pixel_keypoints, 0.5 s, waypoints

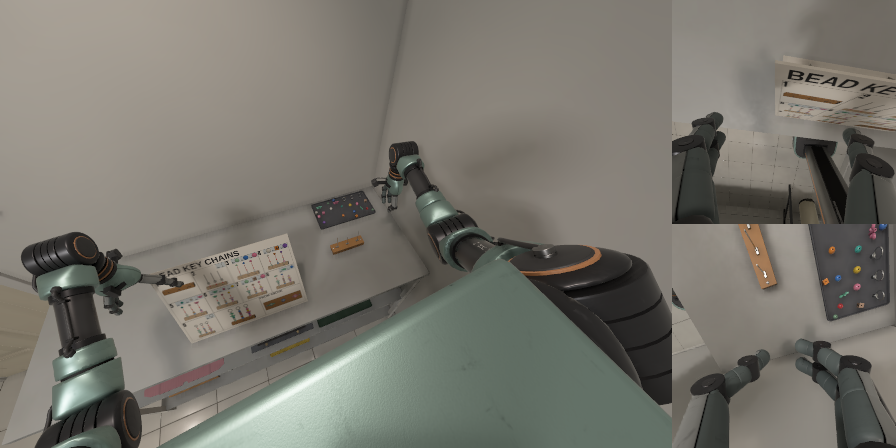R 206 -78 880, -1 59 81, -11 -80 59, 28, tips 0 -24 146, 12 20 147, -12 20 147. L -512 194 611, 0 58 81, 90 -36 26, 126, tips 0 75 145, 12 -74 147, -12 -74 147. Base. Camera 1681, 0 -58 -81

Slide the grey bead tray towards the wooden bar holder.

R558435498552474503551464495t500503500i500500500m500500500 L277579498341587499282622499 B500500500
